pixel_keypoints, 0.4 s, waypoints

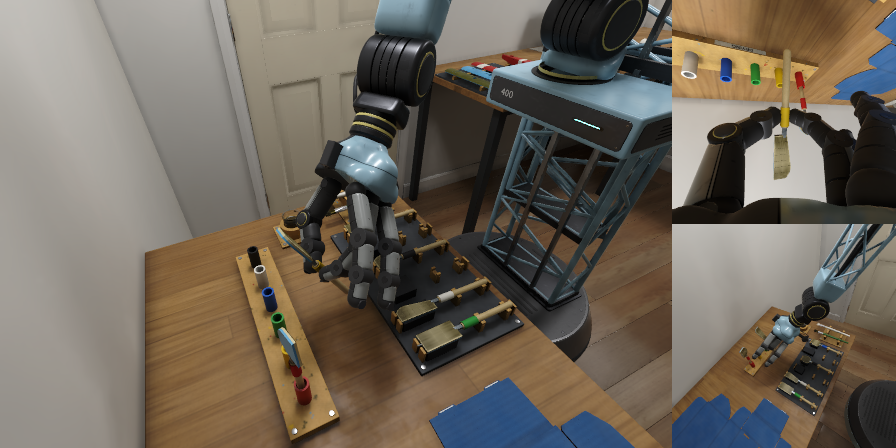R -19 53 465, -36 93 4, 68 30 -67, 6, tips 0 -15 175, 30 95 176, 0 15 177, -30 95 176. Camera 495, -4 -77 -64

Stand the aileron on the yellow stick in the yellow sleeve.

R503493486444599396454611407t500521489i500500500m500467482r500501500
